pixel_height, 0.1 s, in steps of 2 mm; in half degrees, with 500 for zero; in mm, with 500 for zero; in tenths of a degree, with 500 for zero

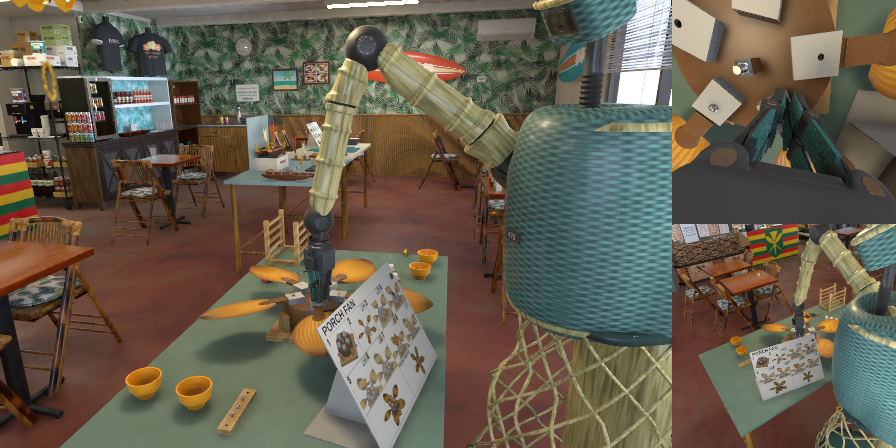R -58 597 1329, -1 100 0, 81 1 -59, 9. Base. Camera 1491, -1 27 96, 100 2 0

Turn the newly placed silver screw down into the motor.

R321294446500553500491 B500500500
